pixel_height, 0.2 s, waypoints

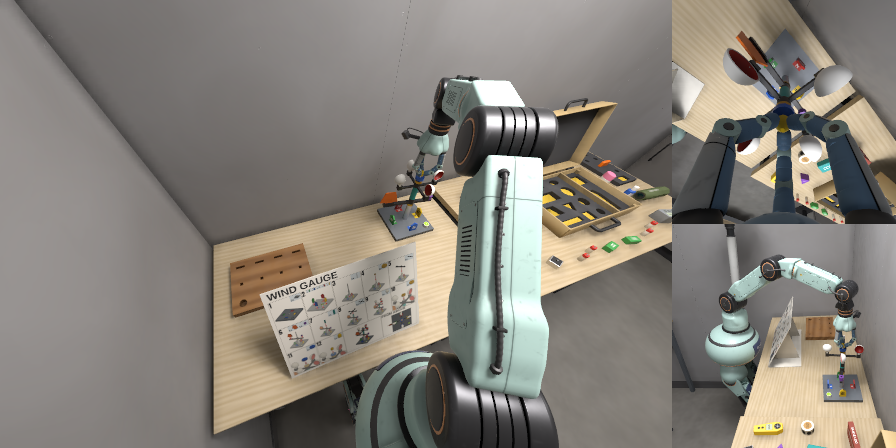R 305 500 638, -1 100 -2, 83 2 55, 9, tips 0 -14 145, 10 6 144, -10 6 144. Base. Camera 771, 0 78 63, 100 0 0

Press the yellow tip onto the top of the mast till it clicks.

R420174257499500500491t500519489i478487484m522487485 B500500500
